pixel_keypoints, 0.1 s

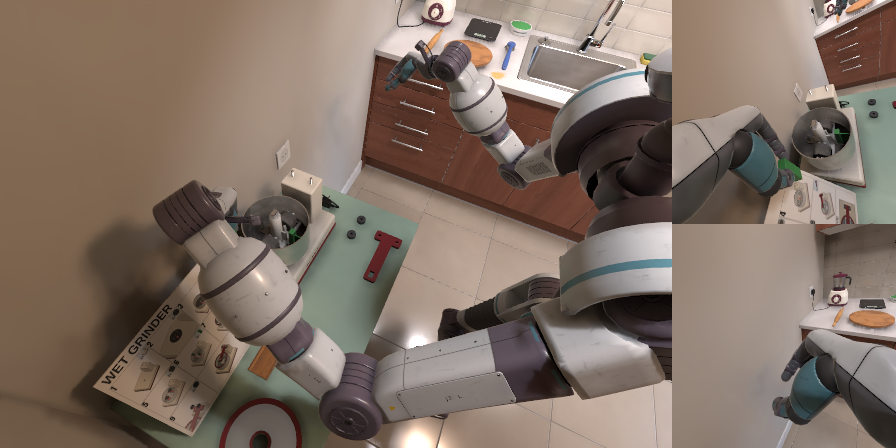R 188 -490 1181, -66 33 67, 18 -80 58, 17, tips 21 32 153, 23 84 155, 8 55 93. L -244 17 804, -5 59 81, 15 80 -58, 5, tips 21 -38 153, 24 -73 155, 9 -56 79. Base. Camera 1030, 4 -59 -81

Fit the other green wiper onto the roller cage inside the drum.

R582253500553290502553284497t500500500i499501500m500500500 L393431544402486541403477536t501483495i503518494m500500500 B500500500
